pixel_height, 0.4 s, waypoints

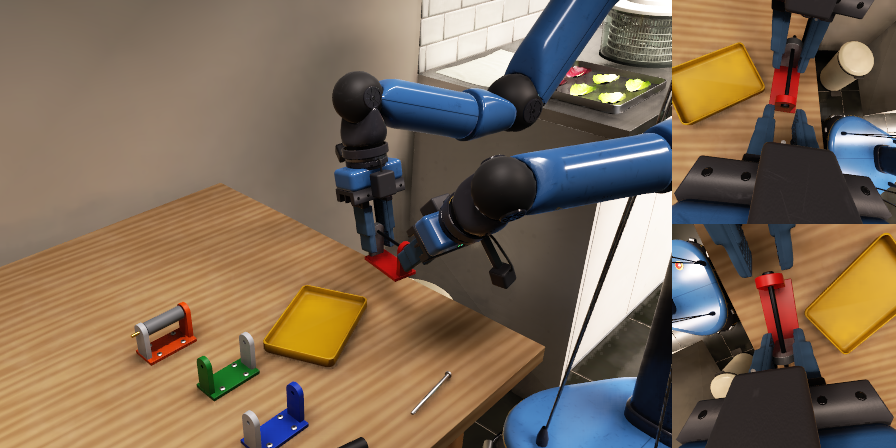R 65 549 929, 15 97 -21, -83 0 -56, 24. L 116 531 854, -36 76 54, 83 0 55, 24. Camera 649, 0 49 87, 100 0 0

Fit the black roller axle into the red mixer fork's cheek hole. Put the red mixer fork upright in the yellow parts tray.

R367245097500513501476 L435264128501484500510
